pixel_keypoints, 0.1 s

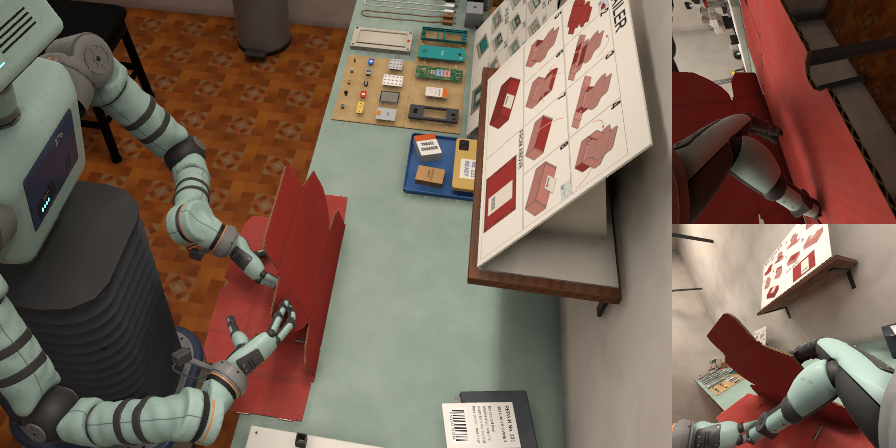R -127 148 1169, -6 -58 81, 96 -26 -11, 81, tips 12 -10 103, 18 88 105, 4 88 106. L -109 90 1393, 70 11 71, -48 -66 57, 81, tips 13 10 103, 17 -90 104, 3 -89 105. Base. Camera 1935, -1 -64 -76

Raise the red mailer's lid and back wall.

R448716494422635491482623491t500500500i500501500m499500500 L397564503434544502456595507t500500500i513508502m500500500 B500500500
